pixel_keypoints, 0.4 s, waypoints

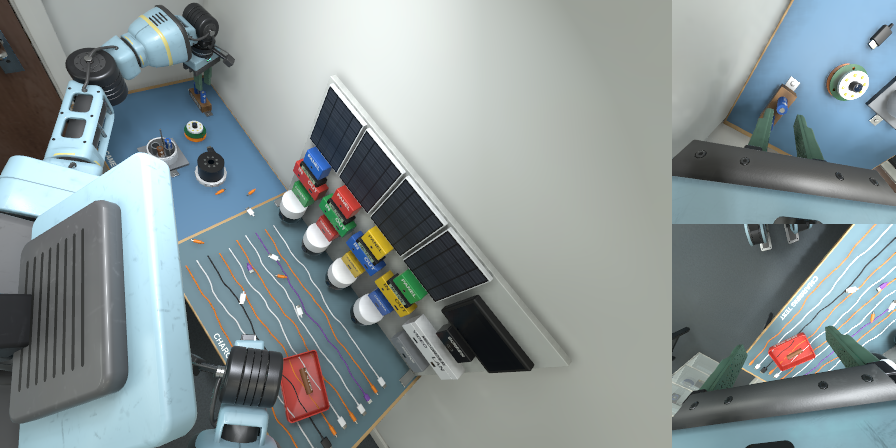R -177 291 602, -32 43 84, -2 -89 45, 110. L -435 -460 1053, -32 42 85, -47 71 -53, 30. Base. Camera 940, 32 -43 -84

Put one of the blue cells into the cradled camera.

L366256536 B500500500
